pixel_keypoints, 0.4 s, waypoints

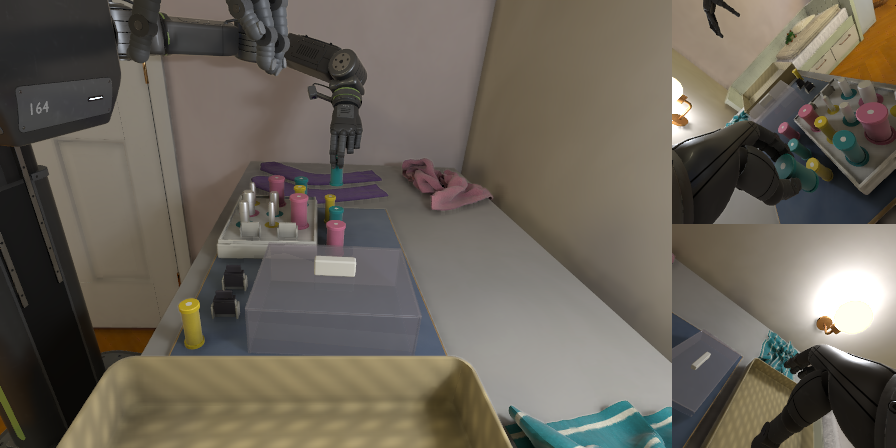R -91 -120 259, -5 90 43, 99 10 -10, 81, tips 13 -10 103, 18 89 104, 3 90 105, -11 90 102, -24 88 86. L 4 -132 787, -4 92 40, 3 -40 92, 19, tips 13 -22 104, 20 -54 105, 6 -53 105, -8 -34 50, -18 -33 46. Base. Camera 1143, 5 -90 -43

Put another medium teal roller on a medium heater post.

L456291423458385420453389437t501485496i499508498m500508497r500500498l500499498 B500500500
